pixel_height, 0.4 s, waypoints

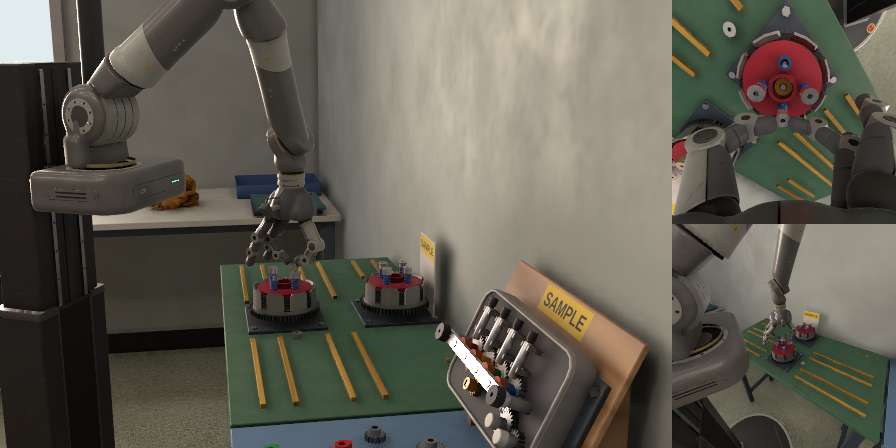R -99 471 1714, 0 100 0, -81 0 59, 13, tips 0 -21 158, 30 100 174, 0 15 161, -30 100 174. Base. Camera 594, 0 22 98, 100 1 0

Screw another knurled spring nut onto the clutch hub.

R292265117500500500487t500502499i500500500m500494497r500500500
